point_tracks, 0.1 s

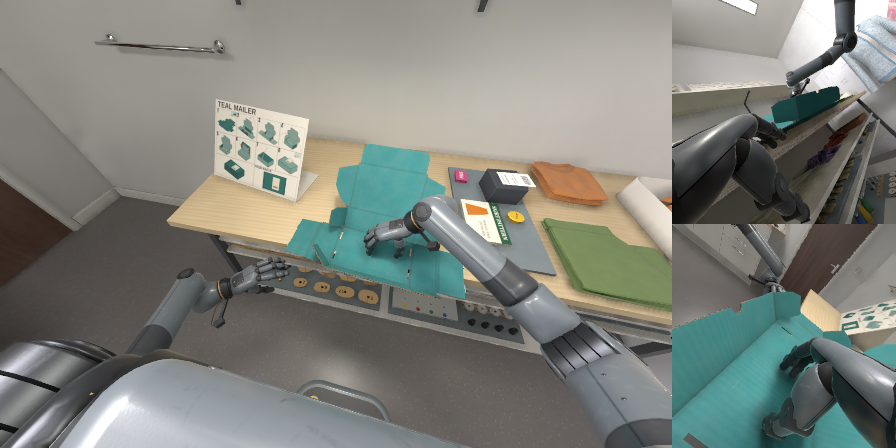R 149 89 706, -1 68 73, -97 -18 15, 66, tips 18 4 123, 27 89 125, 6 86 123, -16 89 121. L -192 184 732, 75 14 65, -54 70 47, 90, tips 17 6 123, 29 -101 125, 6 -100 125, -17 -100 122. Base. Camera 1409, 0 -66 -76
0: (389.5, 225.5, 0.618)
1: (396.1, 253.8, 0.699)
2: (368.5, 248.4, 0.712)
3: (0.018, 0.004, 0.123)
4: (0.027, 0.089, 0.125)
5: (0.006, 0.086, 0.123)
6: (-0.016, 0.089, 0.121)
10: (238.6, 280.2, 0.654)
11: (269.4, 288.8, 0.758)
12: (283.6, 269.1, 0.707)
13: (0.017, 0.006, 0.123)
14: (0.029, -0.101, 0.125)
15: (0.006, -0.100, 0.125)
16: (-0.017, -0.100, 0.122)
base: (0.000, 0.000, 0.000)

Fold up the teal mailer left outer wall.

0: (388.4, 228.6, 0.627)
1: (395.6, 256.7, 0.707)
2: (368.1, 251.5, 0.720)
3: (0.017, 0.006, 0.124)
4: (0.027, 0.088, 0.125)
5: (0.006, 0.089, 0.125)
6: (-0.017, 0.089, 0.121)
10: (246.0, 277.6, 0.685)
11: (274.5, 287.3, 0.788)
12: (289.2, 267.7, 0.733)
13: (0.017, 0.023, 0.117)
14: (0.030, -0.116, 0.118)
15: (0.006, -0.116, 0.119)
16: (-0.018, -0.114, 0.117)
